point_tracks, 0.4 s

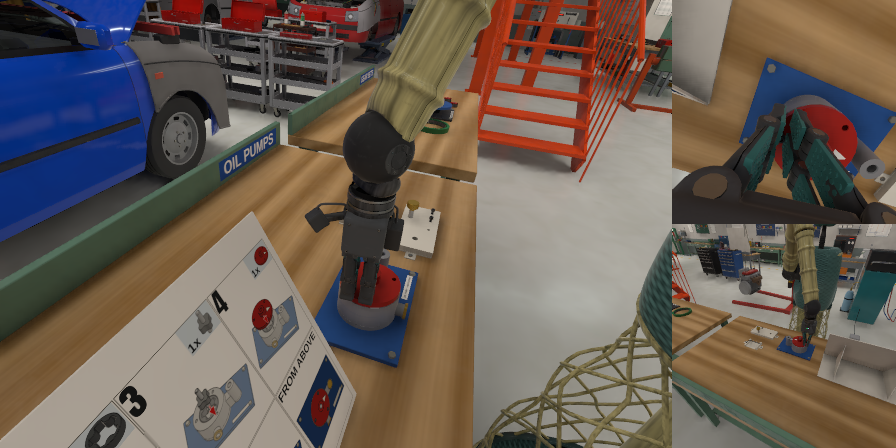R 35 100 559, -7 84 54, 24 -51 83, 9. Base. Camera 477, 8 -83 -55
0: (366.5, 222.7, 0.494)
1: (355.4, 293.2, 0.547)
2: (358.8, 281.0, 0.571)
base: (0.000, 0.000, 0.000)

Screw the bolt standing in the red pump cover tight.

0: (368.3, 226.4, 0.486)
1: (366.7, 300.2, 0.536)
2: (351.0, 282.0, 0.567)
